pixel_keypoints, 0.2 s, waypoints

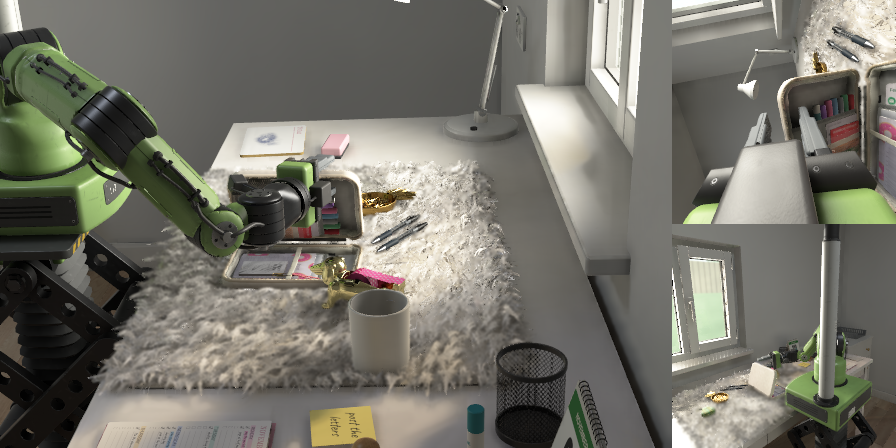R -18 -77 1585, 39 -31 87, 4 95 31, 42. Camera 697, -5 -92 -39

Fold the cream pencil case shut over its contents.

R455437492487391500487471492
